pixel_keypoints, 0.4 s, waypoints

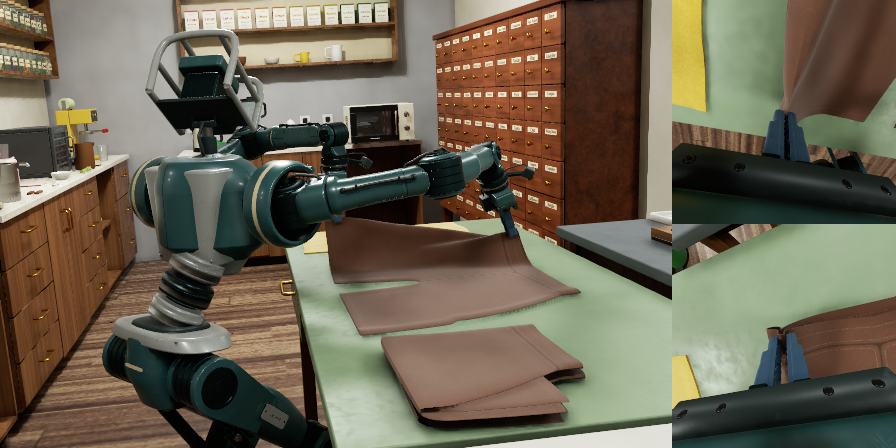R 430 15 1730, 38 84 38, 13 36 -92, 9. L 4 -17 1780, 5 98 19, 10 19 -98, 3. Base. Camera 1238, -6 -98 -18

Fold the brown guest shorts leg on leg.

R655440481672494484675501489 L499397480502470478501467482 B500500500
